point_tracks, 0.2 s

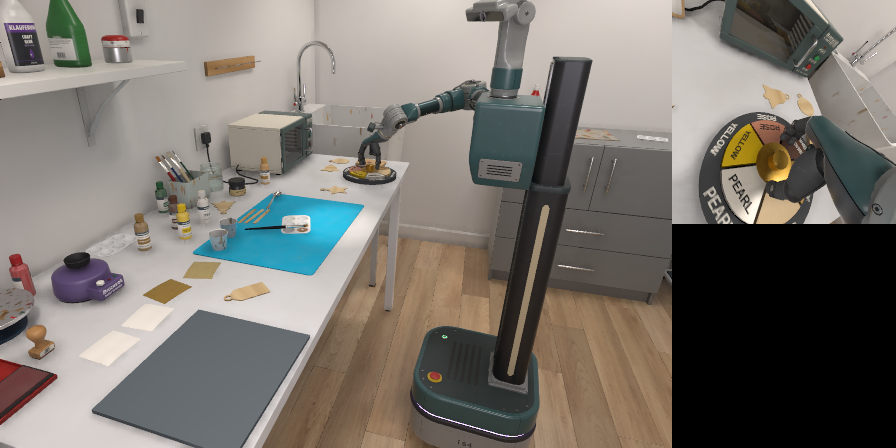R 133 -234 1739, -1 91 41, -64 -32 70, 65, tips 15 9 125, 24 88 126, 6 89 125, -10 40 66, -21 39 60. Base. Camera 554, 1 -91 -41
0: (370.3, 132.3, 1.689)
1: (376.8, 165.5, 1.709)
2: (361.7, 160.5, 1.768)
3: (0.015, 0.009, 0.125)
4: (0.024, 0.088, 0.126)
5: (0.006, 0.089, 0.125)
6: (-0.010, 0.040, 0.066)
7: (-0.021, 0.039, 0.060)
base: (0.000, 0.000, 0.000)

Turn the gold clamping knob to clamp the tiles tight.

0: (370.3, 133.1, 1.690)
1: (374.5, 165.6, 1.718)
2: (363.4, 161.8, 1.762)
3: (0.015, 0.021, 0.125)
4: (0.024, 0.077, 0.126)
5: (0.006, 0.077, 0.125)
6: (-0.010, 0.040, 0.065)
7: (-0.021, 0.039, 0.059)
